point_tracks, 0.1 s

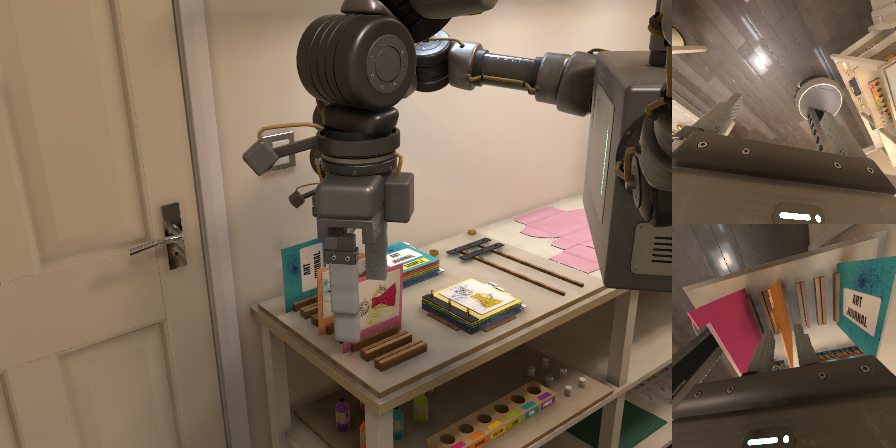R 4 61 1388, 4 93 35, -58 -27 77, 28. L 25 64 603, 4 93 35, 25 -35 90, 110. Base. Camera 1521, -4 -93 -35
0: (334.6, 197.6, 1.346)
1: (343.6, 255.4, 1.370)
2: (330.4, 248.5, 1.407)
10: (358.1, 166.4, 0.561)
11: (376.2, 264.3, 0.662)
12: (344.8, 328.9, 0.545)
base: (0.000, 0.000, 0.000)

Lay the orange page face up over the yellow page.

0: (335.7, 210.2, 1.355)
1: (344.7, 267.4, 1.379)
2: (331.6, 260.3, 1.416)
10: (357.9, 166.3, 0.561)
11: (376.0, 264.2, 0.662)
12: (344.6, 328.7, 0.545)
